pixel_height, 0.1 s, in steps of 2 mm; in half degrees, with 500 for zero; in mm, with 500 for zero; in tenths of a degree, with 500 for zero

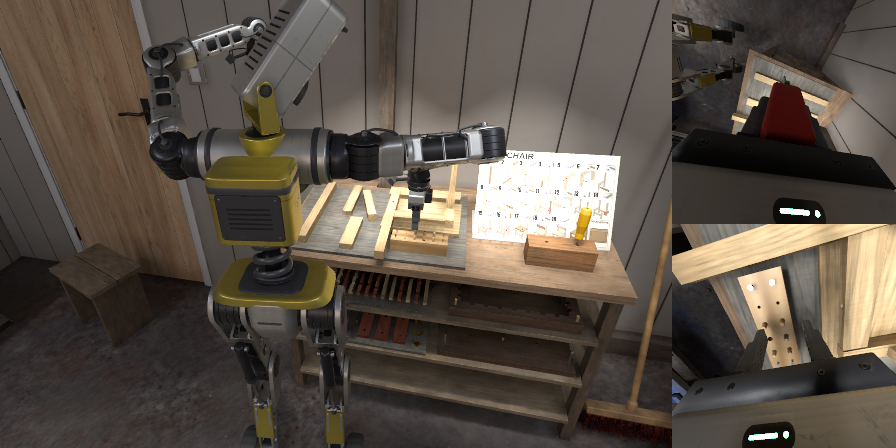R 224 755 1204, 0 100 0, 25 0 97, 49. L -240 395 1374, 2 100 -1, 10 0 99, 42. Base. Camera 1620, -2 53 85, 100 4 0

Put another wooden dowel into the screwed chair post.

R415220432500500500486 L264099613500500500490 B500500500
